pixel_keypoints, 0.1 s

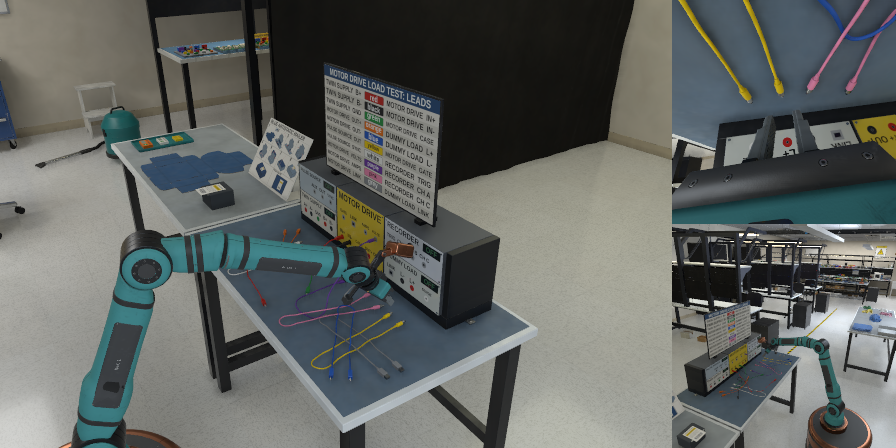R 153 231 1734, 45 53 72, -67 -33 66, 26. Camera 1070, -2 -89 -46

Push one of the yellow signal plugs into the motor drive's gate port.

R530606510554630511543620511
